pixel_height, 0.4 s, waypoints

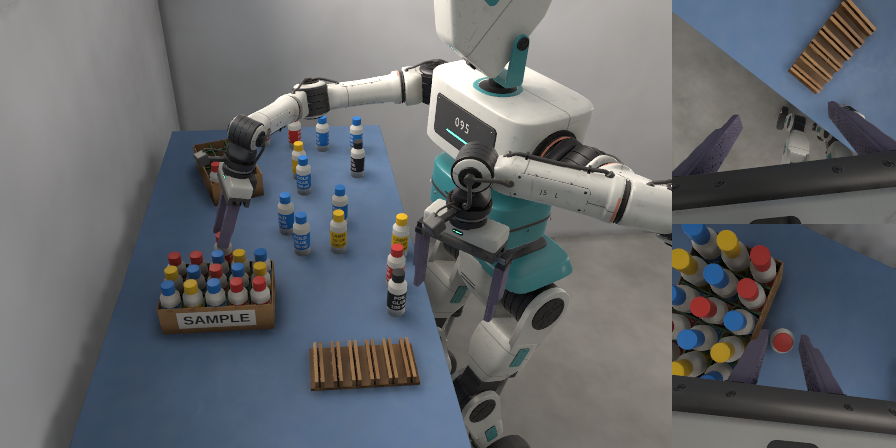R -258 809 1047, -29 95 -10, -32 0 95, 46. L 205 706 746, 0 100 0, -78 0 63, 128. Base. Camera 919, 0 60 80, 100 0 0

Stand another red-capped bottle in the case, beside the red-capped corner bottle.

R221235110500500500455 B500500500
